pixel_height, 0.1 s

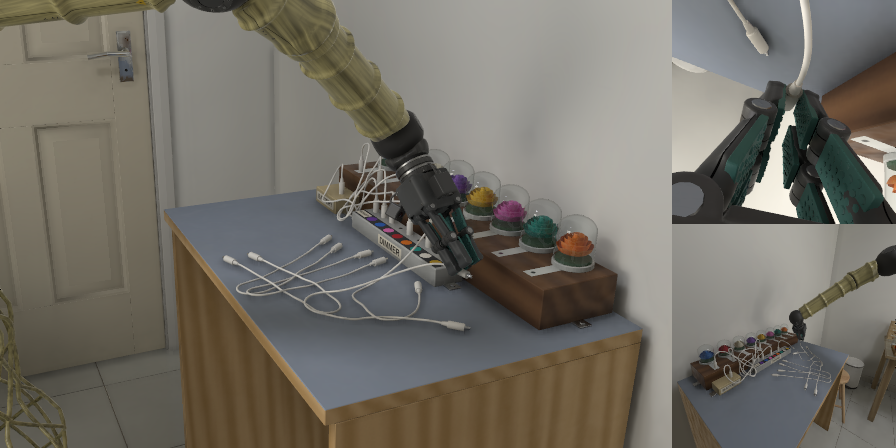R 205 492 1160, 43 71 -55, 79 0 61, 11. Base. Camera 591, 1 35 94, 100 -1 0

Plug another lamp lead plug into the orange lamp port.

R469244121507531504495 B500500500
